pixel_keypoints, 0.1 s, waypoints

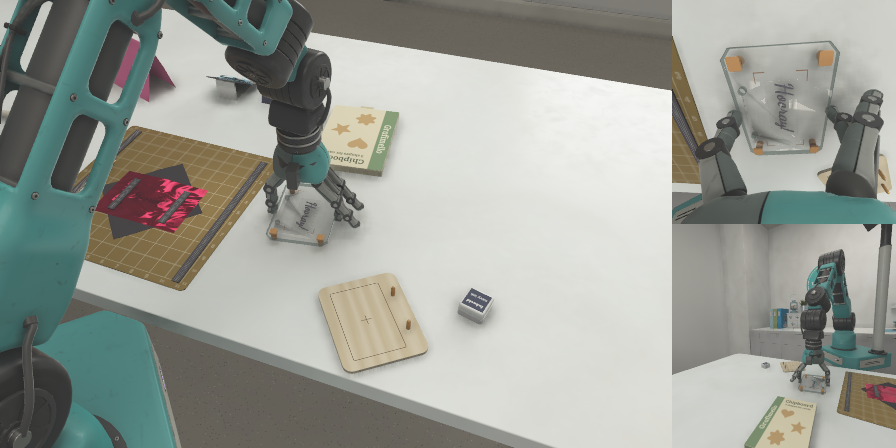R -46 -22 889, 3 71 70, 98 12 -16, 85, tips 0 -51 123, 19 77 116, 0 49 124, -19 78 115. Camera 623, -3 -72 -70

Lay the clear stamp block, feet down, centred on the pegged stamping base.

R462369489439463489498473491t500536497i500499501m500449489r500495504
